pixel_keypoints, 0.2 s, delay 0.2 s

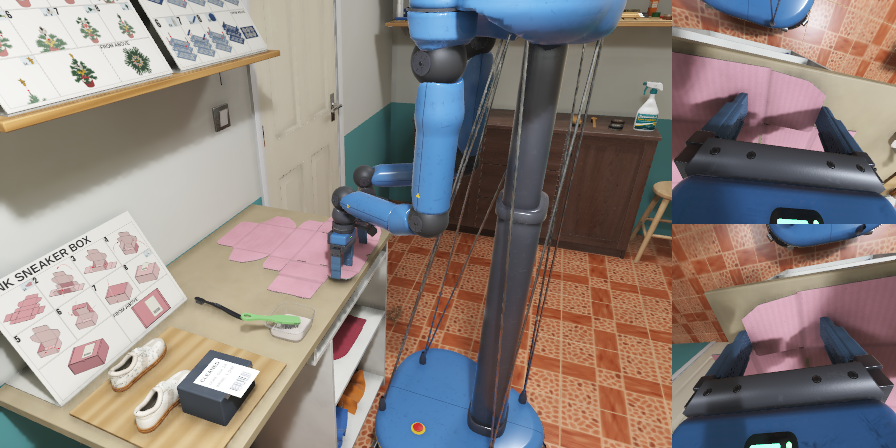R 113 26 1657, 9 81 58, -36 57 -74, 94. L 19 136 1449, -2 95 33, -37 29 -88, 94. Base. Camera 807, -3 -89 -46

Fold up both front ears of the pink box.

R527469493534496495524526497 L508507509499570507511554502 B500500500
